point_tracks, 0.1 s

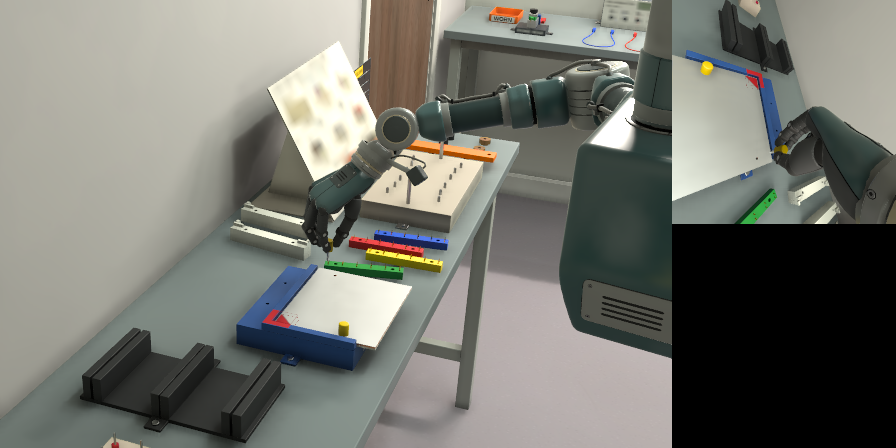R -10 30 1591, -13 82 56, -88 17 -45, 7, tips 15 35 124, 22 56 126, 4 59 125, -13 51 122, -28 53 109. Base. Camera 815, 4 -90 -43
0: (338.8, 180.6, 1.524)
1: (336.4, 239.3, 1.597)
2: (322.1, 242.2, 1.585)
3: (0.015, 0.035, 0.124)
4: (0.022, 0.056, 0.126)
5: (0.004, 0.059, 0.125)
6: (-0.013, 0.051, 0.122)
7: (-0.028, 0.053, 0.109)
base: (0.000, 0.000, 0.000)

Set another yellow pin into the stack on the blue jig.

0: (345.9, 185.5, 1.531)
1: (341.4, 244.3, 1.602)
2: (331.0, 246.4, 1.593)
3: (0.016, 0.046, 0.121)
4: (0.021, 0.048, 0.123)
5: (0.005, 0.056, 0.124)
base: (0.000, 0.000, 0.001)
